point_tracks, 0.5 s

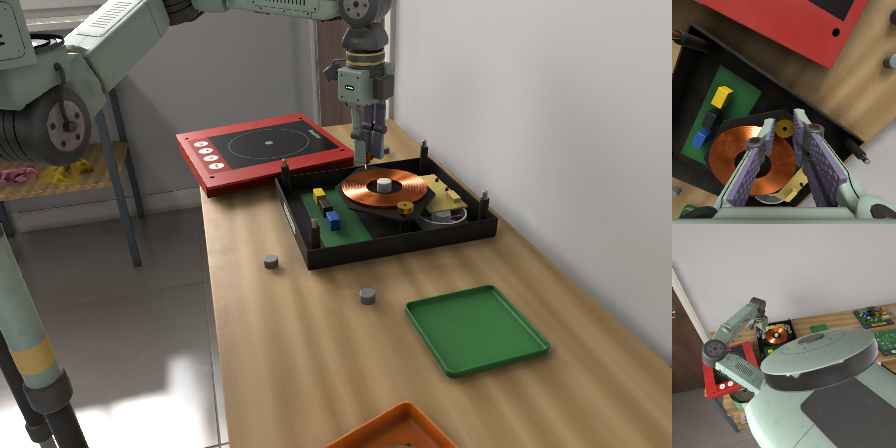R 54 -132 954, 4 87 49, 65 -39 65, 22. Base. Camera 441, -3 -87 -50
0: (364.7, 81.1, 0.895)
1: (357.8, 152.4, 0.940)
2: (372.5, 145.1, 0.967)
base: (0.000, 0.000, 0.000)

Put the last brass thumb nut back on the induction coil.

0: (364.6, 87.1, 0.900)
1: (359.5, 156.9, 0.949)
2: (370.8, 151.2, 0.970)
